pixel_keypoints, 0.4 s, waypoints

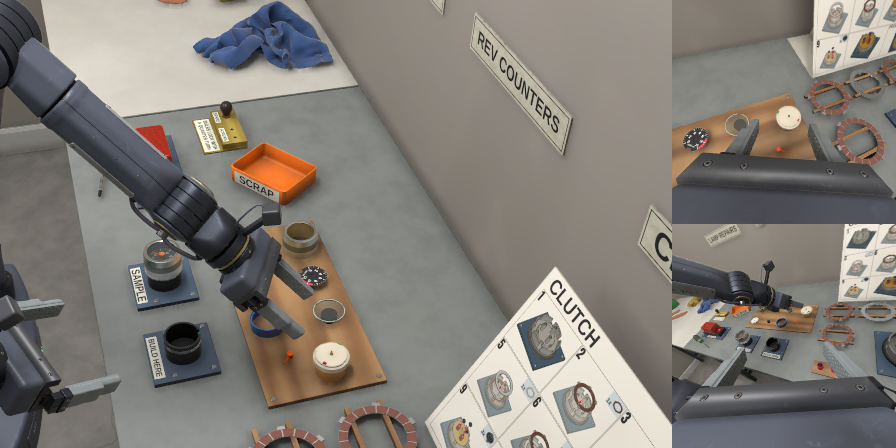R -292 139 1058, 55 -4 84, 64 66 -39, 110. L -52 122 1317, 66 64 39, -14 62 -77, 70. Camera 1044, 4 -77 -64

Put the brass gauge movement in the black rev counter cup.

R155707500215620500275742500 L433594499490699506492630506
